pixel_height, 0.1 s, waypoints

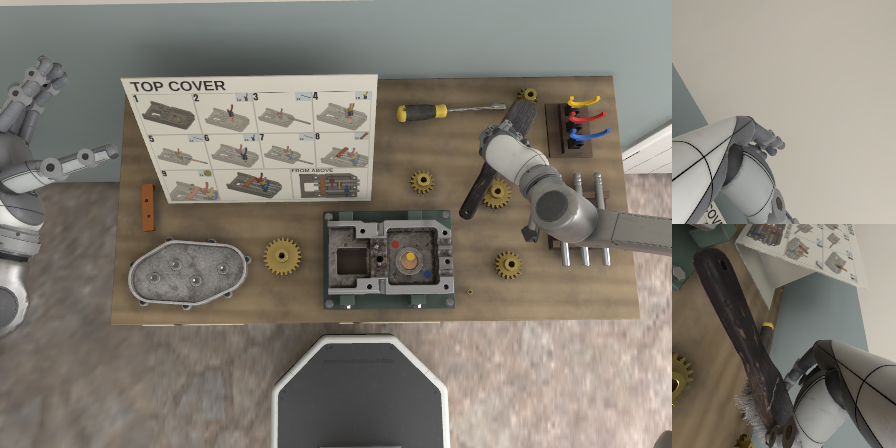R 316 938 339, 35 67 65, -87 -3 49, 30, tips 13 17 134, 18 77 136, 7 49 67, -11 47 60. L -297 542 228, 79 -9 61, 61 -3 -80, 104, tips 9 10 133, 25 -112 135, 7 -113 135, -11 -113 131. Base. Camera 1051, -1 98 18, 100 1 0

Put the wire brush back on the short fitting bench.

R499134097500553498486t510542487i505460483m500499501r500499500 L073110510500500500500 B501500500
